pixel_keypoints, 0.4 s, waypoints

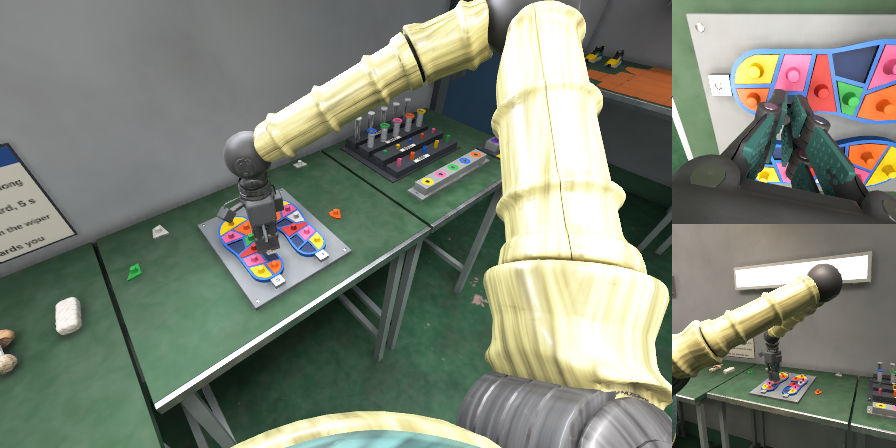R -161 42 761, 1 73 68, -37 -63 68, 7. Base. Camera 1482, 0 -73 -69

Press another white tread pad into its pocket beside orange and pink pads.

R423475518432537519430528512 B500500500
